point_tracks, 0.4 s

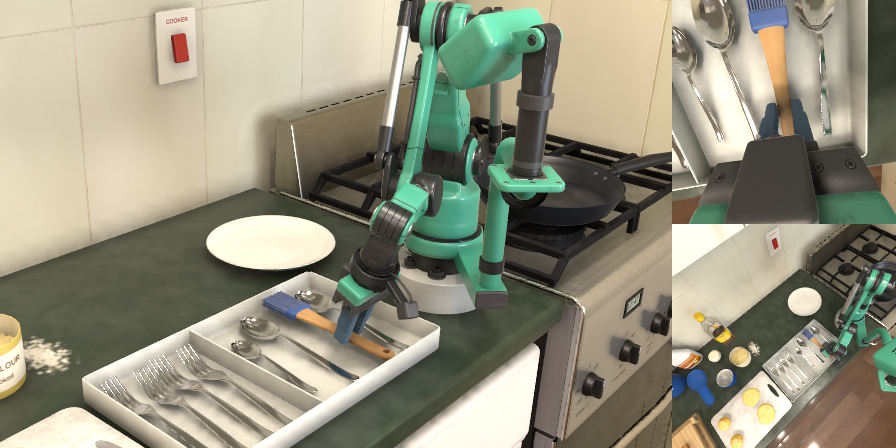R 17 130 1096, -25 73 63, 66 -34 66, 16. Camera 591, 3 -92 -40
0: (376.3, 259.4, 1.020)
1: (339.4, 333.6, 1.084)
2: (358.1, 321.5, 1.108)

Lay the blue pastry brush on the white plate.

0: (377.9, 233.9, 1.007)
1: (344.6, 307.8, 1.077)
2: (355.2, 301.2, 1.090)
